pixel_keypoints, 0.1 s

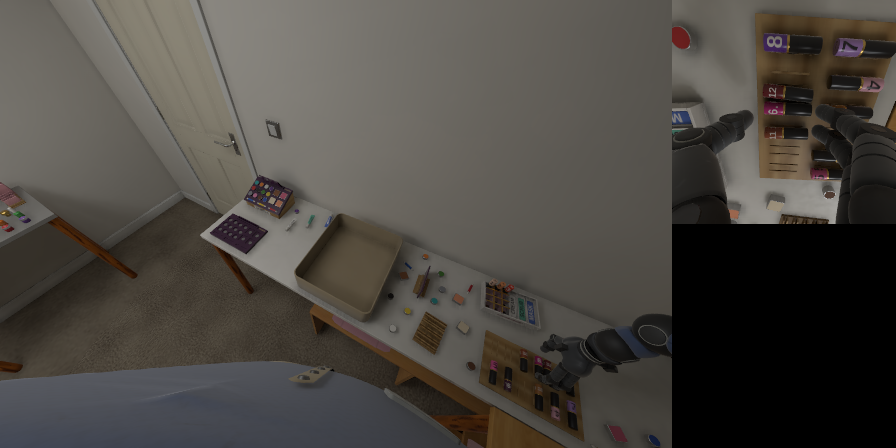R 725 481 774, 2 65 76, -50 66 -55, 80, tips 0 -52 176, 15 51 178, -15 50 178. Base. Camera 967, -1 -65 -76

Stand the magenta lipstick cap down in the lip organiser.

R735697502706684506708731497t500500500i500500500m500500500 B500500500
